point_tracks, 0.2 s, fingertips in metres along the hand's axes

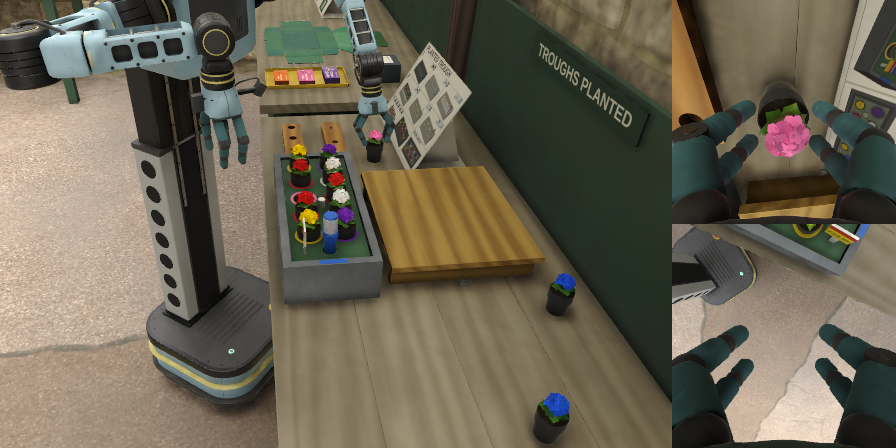R -215 -143 1103, -2 81 58, 50 51 -70, 62, tips 18 -39 131, 19 39 131, -19 39 131, -19 -39 131. L 117 -260 1709, 10 86 49, 99 -14 6, 49, tips 19 32 131, 19 -33 131, -19 -33 131, -19 33 131. Base. Camera 862, 2 -81 -59
0: (218.4, 90.8, 1.033)
1: (216.8, 140.6, 1.132)
2: (232.2, 158.5, 1.075)
3 thumb: (0.018, -0.039, 0.131)
4 index: (0.019, 0.039, 0.131)
5 middle: (-0.019, 0.039, 0.131)
6 ring: (-0.019, -0.039, 0.131)
10: (371.2, 98.0, 1.649)
11: (385.0, 135.2, 1.711)
12: (362.4, 138.3, 1.706)
13 thumb: (0.019, 0.032, 0.131)
14 index: (0.019, -0.033, 0.131)
15 middle: (-0.019, -0.033, 0.131)
16 ring: (-0.019, 0.033, 0.131)
base: (0.000, 0.000, 0.000)

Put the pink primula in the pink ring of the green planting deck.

4 index: (0.019, 0.040, 0.130)
5 middle: (-0.019, 0.040, 0.131)
10: (370.8, 103.5, 1.659)
11: (383.2, 140.5, 1.720)
12: (363.7, 143.2, 1.716)
13 thumb: (0.019, 0.027, 0.131)
14 index: (0.019, -0.028, 0.131)
15 middle: (-0.019, -0.029, 0.131)
16 ring: (-0.019, 0.028, 0.131)
